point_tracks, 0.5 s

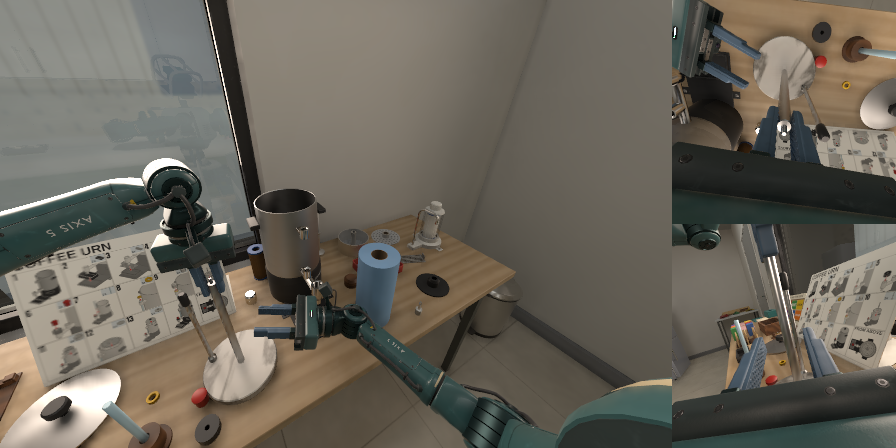R -163 213 493, -98 -9 -19, -12 -50 86, 44. L -235 120 429, 0 86 51, -93 19 -32, 15. Base. Camera 593, 0 -86 -50
0: (315.2, 319.8, 0.515)
1: (258.5, 333.0, 0.465)
2: (263.2, 307.6, 0.520)
10: (191.8, 233.7, 0.367)
11: (202.0, 288.5, 0.423)
12: (222.2, 283.4, 0.435)
base: (0.000, 0.000, 0.000)

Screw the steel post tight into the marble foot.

0: (315.2, 319.8, 0.516)
1: (258.4, 332.9, 0.466)
2: (263.2, 307.6, 0.520)
10: (192.4, 234.3, 0.367)
11: (206.3, 284.8, 0.433)
12: (218.7, 287.8, 0.426)
